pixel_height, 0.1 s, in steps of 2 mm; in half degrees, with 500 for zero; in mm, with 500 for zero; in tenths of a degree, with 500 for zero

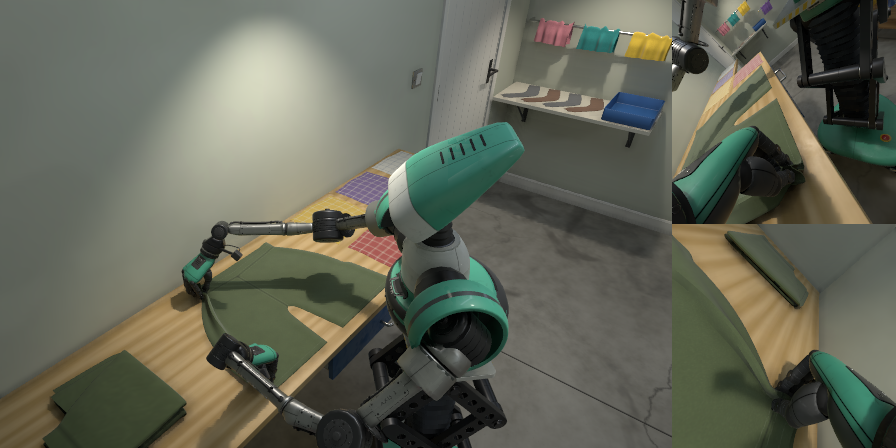R -418 1045 1155, -7 100 7, -67 0 -74, 1, tips 16 34 125, 22 50 126, 4 50 126, -12 47 122, -28 49 109. L -169 1039 819, 0 100 -1, -59 0 -81, 0, tips 16 -41 125, 21 -55 127, 1 -52 125, -13 -47 122, -28 -49 109. Base. Camera 1924, 1 56 83, 100 -1 0

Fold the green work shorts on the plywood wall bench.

R200290445500500500499t504541477i496475487m502486492r500500499l500500500 L266373452500500500500t505459476i498528487m504512494r500500500l500500500 B500500500
